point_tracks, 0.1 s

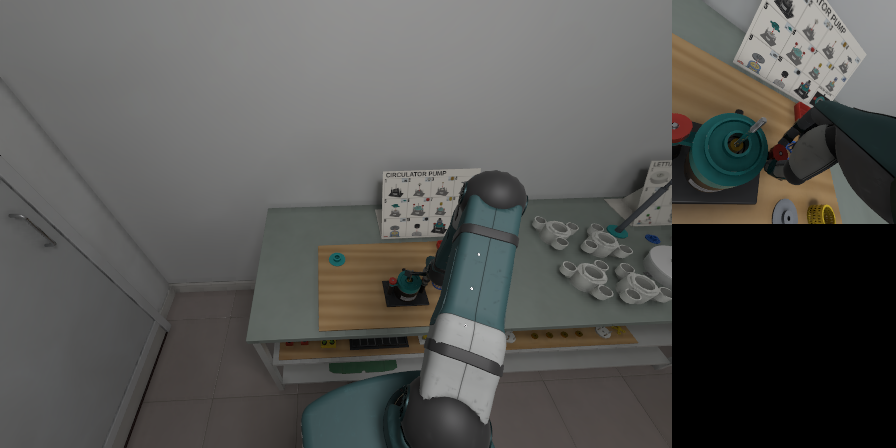R 323 195 1011, 0 68 73, 37 -68 63, 14, tips 18 26 124, 15 66 126, 6 45 76. Camera 1739, 0 -68 -73
0: (433.6, 257.5, 0.923)
1: (424.3, 281.2, 1.000)
2: (425.9, 273.6, 1.022)
3: (0.018, 0.026, 0.124)
4: (0.015, 0.066, 0.126)
5: (0.006, 0.045, 0.076)

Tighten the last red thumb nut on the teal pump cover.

0: (433.8, 257.6, 0.923)
1: (424.4, 281.5, 0.999)
2: (426.0, 273.4, 1.022)
3: (0.007, 0.025, 0.124)
4: (0.023, 0.067, 0.126)
